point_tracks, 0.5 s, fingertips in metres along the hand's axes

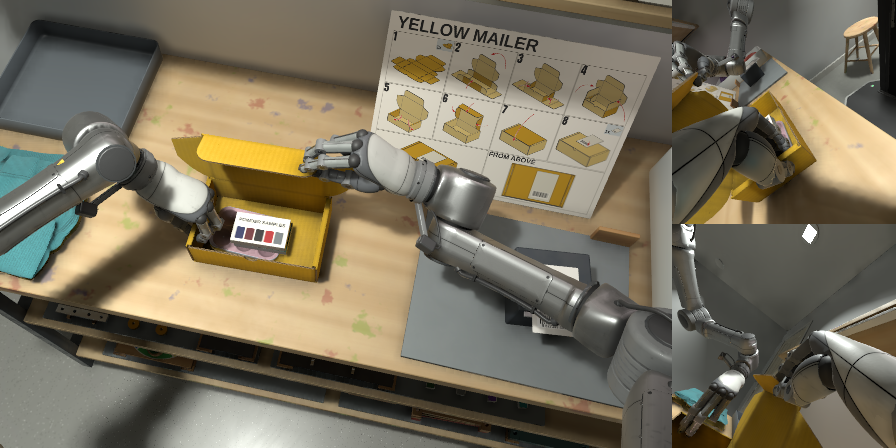R -35 -84 890, -90 -3 43, -37 -48 -80, 0, tips 17 44 134, 24 61 135, 7 58 134, -11 46 60. L -238 11 1006, -1 44 90, -97 -21 9, 4, tips 17 -42 133, 25 -62 135, 7 -62 134, -11 -47 60. Base. Camera 969, 2 -44 -90
0: (387.2, 165.5, 0.838)
1: (314.1, 170.1, 0.898)
2: (308.7, 162.6, 0.882)
3 thumb: (0.017, 0.044, 0.134)
4 index: (0.024, 0.061, 0.135)
5 middle: (0.007, 0.058, 0.134)
6 ring: (-0.011, 0.046, 0.060)
10: (177.7, 195.6, 0.898)
11: (186.8, 228.2, 1.007)
12: (200.5, 231.1, 1.005)
13 thumb: (0.017, -0.042, 0.133)
14 index: (0.025, -0.062, 0.135)
15 middle: (0.007, -0.062, 0.134)
16 ring: (-0.011, -0.047, 0.060)
base: (0.000, 0.000, 0.000)

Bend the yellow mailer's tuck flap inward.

0: (381.6, 189.6, 0.848)
1: (315.5, 174.6, 0.915)
2: (308.4, 173.4, 0.898)
3 thumb: (0.019, 0.071, 0.121)
4 index: (0.022, 0.045, 0.129)
5 middle: (0.006, 0.050, 0.131)
10: (177.6, 195.4, 0.898)
11: (187.8, 228.3, 1.007)
12: (199.2, 230.8, 1.005)
13 thumb: (0.018, -0.065, 0.123)
14 index: (0.023, -0.051, 0.130)
15 middle: (0.006, -0.050, 0.129)
16 ring: (-0.011, -0.046, 0.061)
